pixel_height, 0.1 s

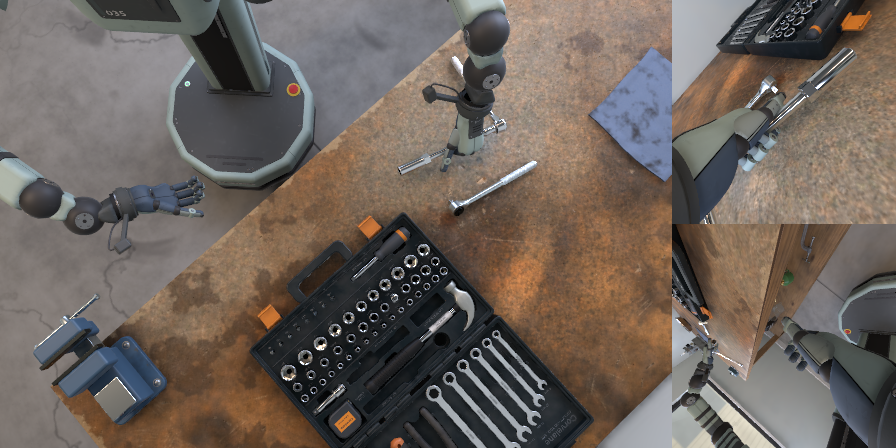R -272 910 173, 88 -30 36, 29 95 10, 0, tips 54 80 67, 20 68 89, 4 71 94, -11 66 89. L 223 972 269, -28 96 7, -36 -17 92, 0, tips 54 -81 67, 19 -38 47, 4 -37 44, -10 -36 40. Camera 984, 0 99 11, 100 0 0

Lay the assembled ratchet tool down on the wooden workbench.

R193185074t499500500i500500500m500500500r500500500 L448146011495499490500t500500500i500498499m500498500r500498499
